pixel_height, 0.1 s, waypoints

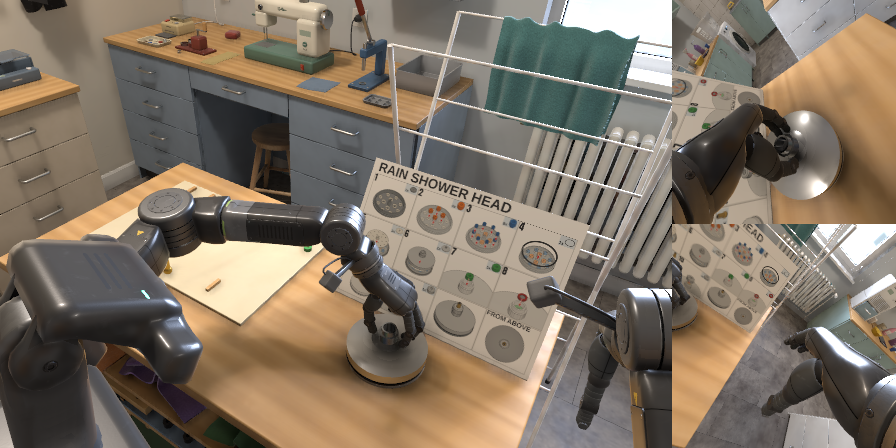R 330 493 372, 0 100 0, 55 0 84, 96, tips 15 -12 123, 21 106 124, 4 106 125, -13 107 122, -28 104 102. L 119 685 616, 0 100 2, -93 -1 38, 43, tips 15 -17 124, 24 -76 126, 6 -76 125, -10 -41 61, -22 -39 56. Base. Camera 748, 2 58 81, 100 -3 0

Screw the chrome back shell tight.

R594382255500500500500 L388332063499457500501t500501500i500500500m500500500r500499503l500500502 B500500500
